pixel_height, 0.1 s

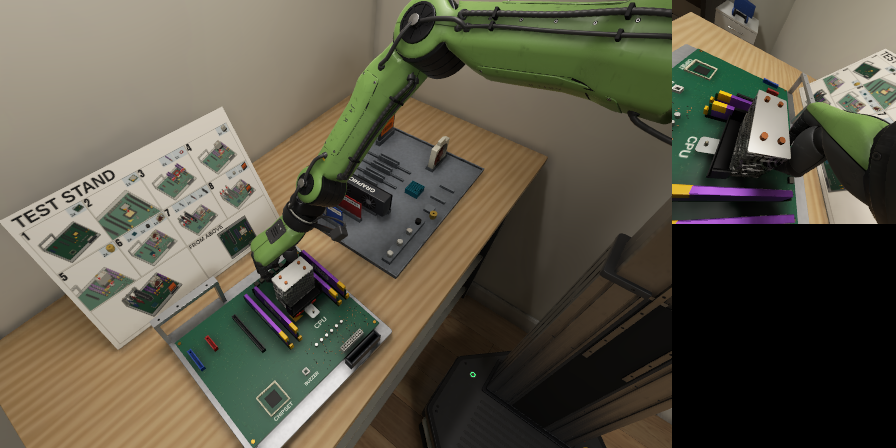R -119 673 410, -1 100 -1, -91 -2 -41, 5, tips 14 32 125, 16 59 126, 7 45 70, -10 42 62. Base. Camera 730, 0 78 63, 100 0 0

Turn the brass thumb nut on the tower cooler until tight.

R278275057500500500504t502496500i499504500m500500499r500500500 B500500500
